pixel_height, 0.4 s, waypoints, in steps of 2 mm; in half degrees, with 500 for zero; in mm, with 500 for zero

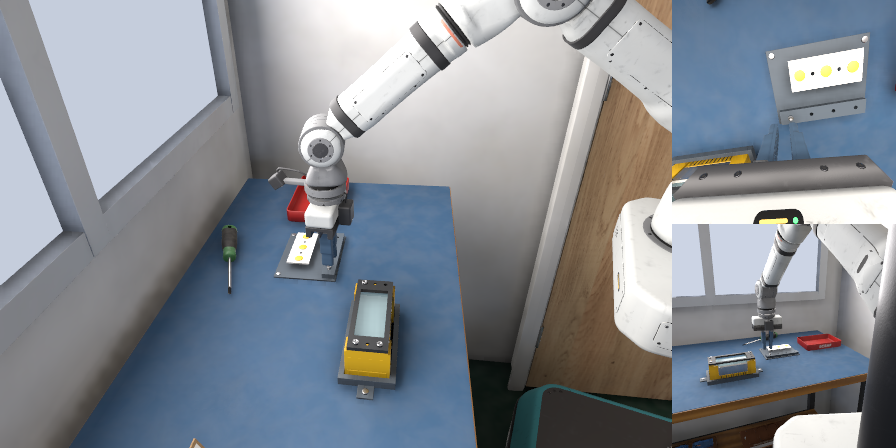R -29 515 704, 1 100 0, 22 0 97, 15. Camera 1371, -2 54 84, 100 3 0

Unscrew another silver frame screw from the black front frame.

R335265447501599500500
